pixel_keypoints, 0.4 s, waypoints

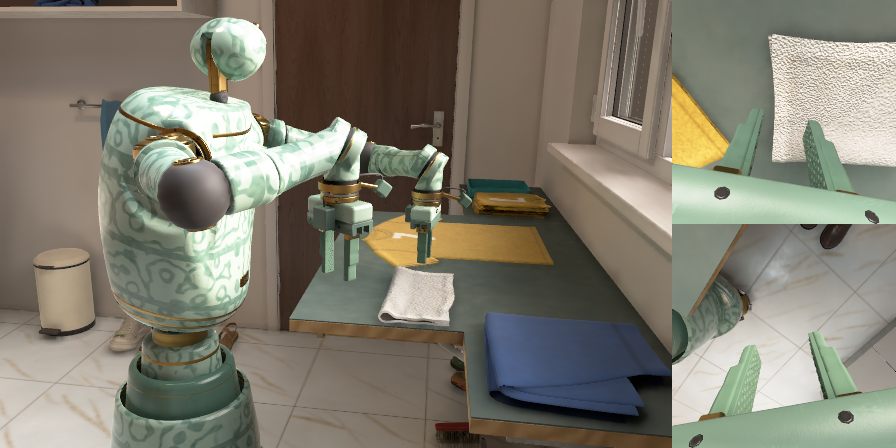R 4 76 1049, -1 97 26, 68 20 -71, 44. L 203 71 1424, -1 97 25, -34 24 -91, 37. Base. Camera 1289, 1 -97 -26

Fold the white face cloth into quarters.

R486465469474563473496580467 L589475503586556502587545504 B500500500
